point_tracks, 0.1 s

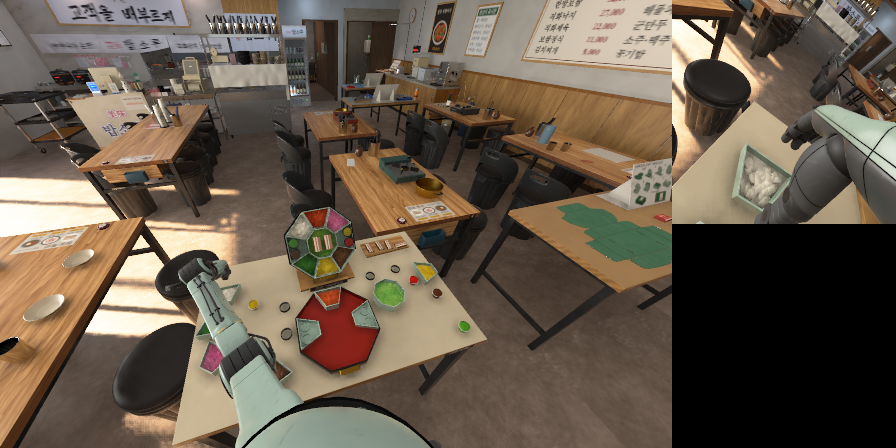R -474 252 916, 1 77 64, -26 -62 74, 104, tips 19 -6 149, 31 118 150, 9 117 149, -13 49 79. Base. Head 1 40. Camera 1684, 0 -77 -64
0: (208.0, 265.6, 0.839)
1: (217.1, 297.6, 0.870)
2: (220.8, 272.7, 0.962)
3: (0.019, -0.006, 0.149)
4: (0.031, 0.118, 0.150)
5: (0.009, 0.117, 0.149)
6: (-0.013, 0.049, 0.079)
base: (0.000, 0.000, 0.000)
head: (0.019, 0.698)

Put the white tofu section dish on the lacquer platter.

0: (208.3, 265.4, 0.840)
1: (217.2, 297.4, 0.871)
2: (220.7, 272.5, 0.963)
3: (0.019, -0.005, 0.149)
4: (0.031, 0.117, 0.150)
head: (0.019, 0.701)
